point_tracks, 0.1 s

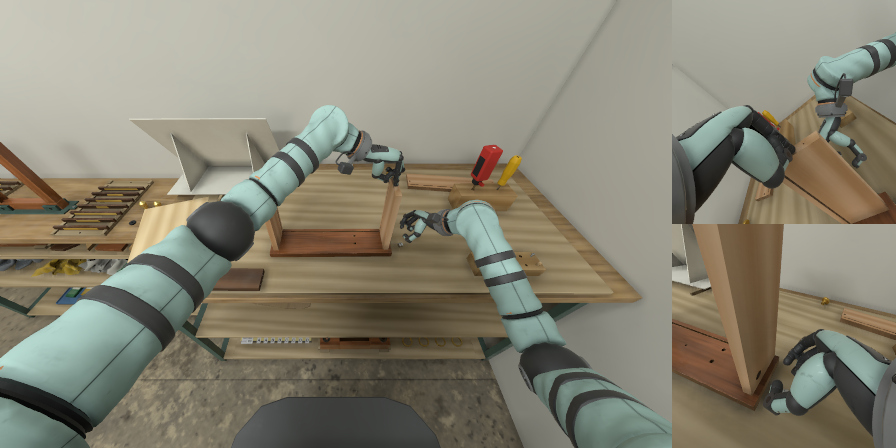R 188 26 665, -60 60 53, 1 -66 75, 15, tips 14 20 90, 14 59 92, 5 36 62. L 141 -100 566, 35 67 66, -93 35 13, 0, tips 18 -37 68, 14 -43 105, 5 -36 62. Base. Head 0 42. Camera 584, 0 -69 -72
0: (435.6, 205.4, 0.601)
1: (402.0, 236.5, 0.652)
2: (399.5, 228.0, 0.678)
3: (0.014, 0.020, 0.090)
4: (0.014, 0.059, 0.092)
5: (0.005, 0.036, 0.062)
10: (382.5, 136.9, 0.488)
11: (389.1, 183.5, 0.568)
12: (397.0, 180.4, 0.565)
13: (0.018, -0.037, 0.068)
14: (0.014, -0.043, 0.105)
15: (0.005, -0.036, 0.062)
base: (0.000, 0.000, 0.000)
head: (-0.001, 0.732)

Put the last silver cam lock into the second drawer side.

0: (432.4, 203.1, 0.593)
1: (403.3, 236.9, 0.652)
2: (400.8, 228.1, 0.678)
10: (382.6, 139.3, 0.492)
11: (388.8, 185.2, 0.572)
12: (396.6, 182.2, 0.570)
13: (0.017, -0.037, 0.068)
14: (0.013, -0.046, 0.105)
